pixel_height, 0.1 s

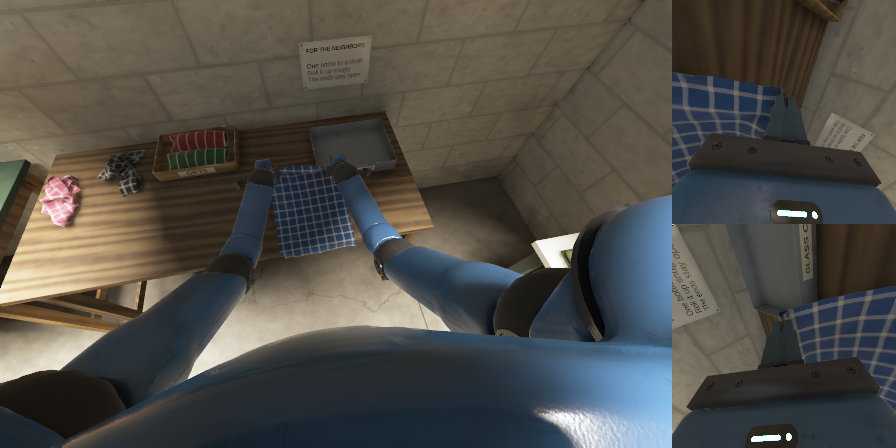R -2 766 672, -15 64 75, 13 77 -63, 3. L -249 757 643, -14 64 75, -12 -77 63, 3. Base. Camera 928, 0 88 48, 100 0 0

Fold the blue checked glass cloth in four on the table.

R334164162500500500501 L268169170500500500501 B500500500
